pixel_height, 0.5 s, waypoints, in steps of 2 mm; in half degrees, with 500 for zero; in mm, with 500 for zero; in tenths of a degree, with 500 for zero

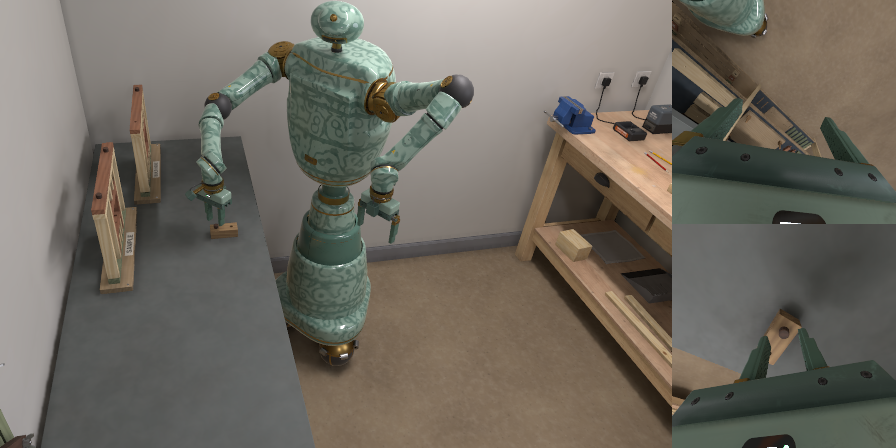R -323 1114 1484, 0 100 0, -85 0 52, 40. L 192 1014 1341, 0 100 0, 75 0 -66, 110. Base. Camera 2021, 4 60 80, 100 -7 0

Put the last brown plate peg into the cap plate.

R215223443500500500500 L375229504 B500500500
